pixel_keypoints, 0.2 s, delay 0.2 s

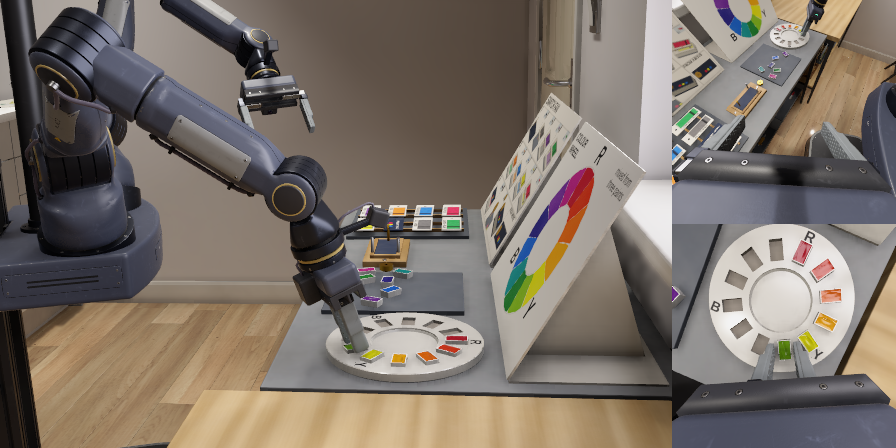R 24 152 1100, 33 88 34, 35 22 -91, 26. L -108 -187 1623, 29 82 -50, -94 16 -29, 110. Camera 453, -4 -97 -25

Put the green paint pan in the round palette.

R489509530512615529524629530 L430292500413364500476352500
